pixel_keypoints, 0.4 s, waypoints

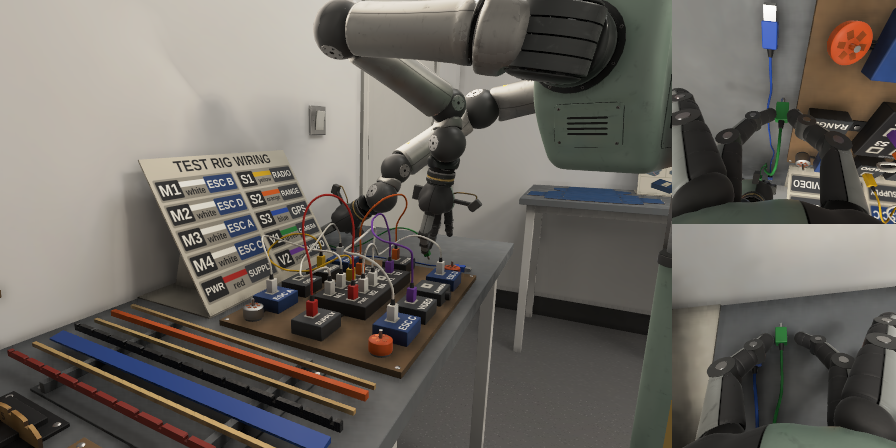R -43 29 1215, -67 41 62, 58 -24 78, 24, tips 0 -21 145, 23 99 132, 0 20 147, -23 103 129. L 210 48 996, -11 93 34, -50 25 -83, 11, tips 0 12 145, 23 -99 132, 0 -16 146, -23 -99 133. Base. Camera 317, 0 -98 -21

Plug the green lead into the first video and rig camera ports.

R512491508477521506489514511t500500500i500504496m500500500r500500500 L599455500588532504591528495t500489495i500498498m502518493r500498498 B500500500
